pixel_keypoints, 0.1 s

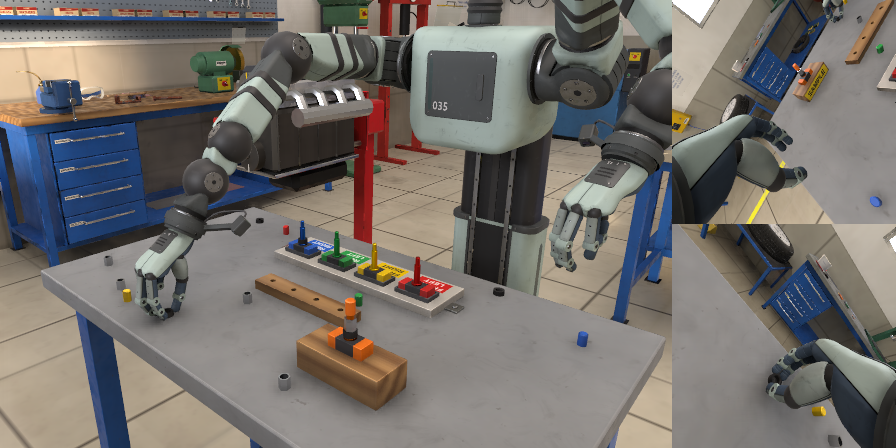R -254 127 829, 1 94 33, -67 25 -70, 12, tips 13 27 104, 20 52 105, 5 53 105, -8 34 55. L 289 38 653, 1 94 34, 84 -19 51, 34, tips 13 -16 104, 20 -62 105, 5 -63 105, -9 -34 55. Base. Camera 411, 0 -94 -34

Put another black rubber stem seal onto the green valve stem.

R323508498338616493327624504t501507498i499496499m500496499r500500498 L755398500754537502724554498t500501500i500500500m500500500r501501500 B500500500
